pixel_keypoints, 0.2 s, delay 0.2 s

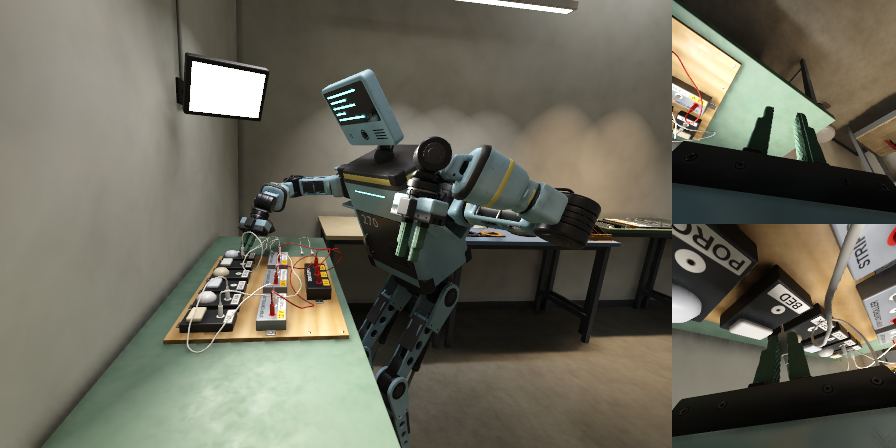R -340 94 1219, -29 86 -43, 92 13 -36, 11. L 151 62 697, -22 97 10, 54 20 -82, 27. Base. Camera 443, 5 -98 -21

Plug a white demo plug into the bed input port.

R421498503406538501410540504 B500500500
